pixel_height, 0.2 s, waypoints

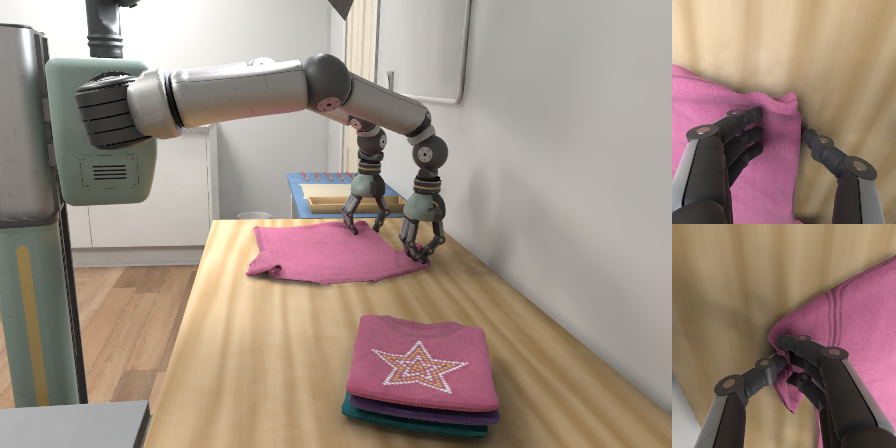R 204 379 1126, -2 100 0, -98 -2 -19, 1, tips 0 -6 142, 23 2 143, 0 12 146, -23 3 144. L 89 379 1351, -3 100 0, 98 3 21, 45, tips 0 31 145, 23 -32 146, 0 -31 147, -23 -31 147. Base. Camera 398, 1 27 96, 100 -3 0

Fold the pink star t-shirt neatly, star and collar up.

R420256013500500500499t500511495i500499500m500489497r500499499 L364227016500500499494t500495499i500504499m500504500r500503499 B500500500
